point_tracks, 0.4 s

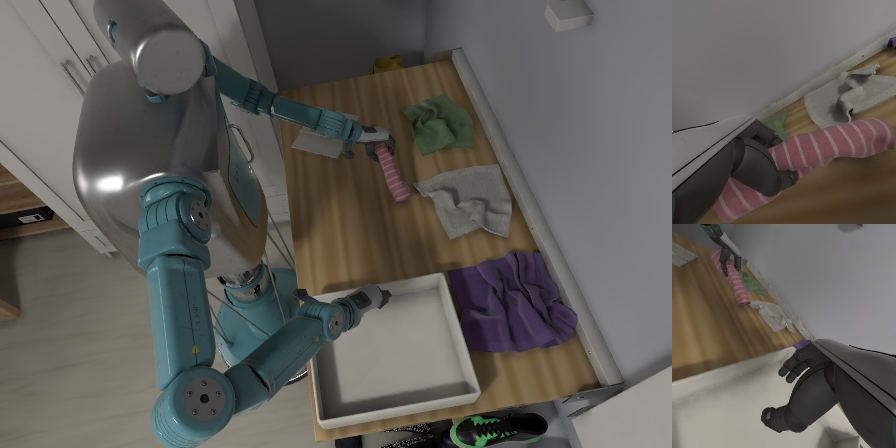R 67 195 1035, 10 45 89, 81 -56 20, 50, tips 15 14 124, 21 79 125, 4 80 125. L 142 -199 1365, 30 56 77, -87 49 -2, 12, tips 14 -35 123, 21 -62 124, 4 -61 124. Base. Camera 1915, -11 -54 -84
0: (362.1, 292.1, 0.929)
1: (352.0, 317.9, 1.029)
2: (376.5, 299.5, 1.042)
3: (0.015, 0.014, 0.124)
4: (0.021, 0.079, 0.125)
5: (0.004, 0.080, 0.125)
10: (373.0, 127.5, 1.272)
11: (377.7, 159.0, 1.365)
12: (386.9, 153.9, 1.365)
13: (0.014, -0.035, 0.123)
14: (0.021, -0.062, 0.124)
15: (0.004, -0.061, 0.124)
base: (0.000, 0.000, 0.000)

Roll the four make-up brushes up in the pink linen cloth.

0: (362.0, 292.0, 0.929)
1: (351.9, 318.0, 1.029)
2: (376.6, 299.4, 1.042)
4: (0.021, 0.080, 0.125)
10: (368.7, 116.2, 1.289)
11: (375.9, 147.3, 1.380)
12: (381.9, 144.3, 1.380)
13: (0.016, -0.047, 0.119)
14: (0.021, -0.054, 0.122)
15: (0.004, -0.060, 0.124)
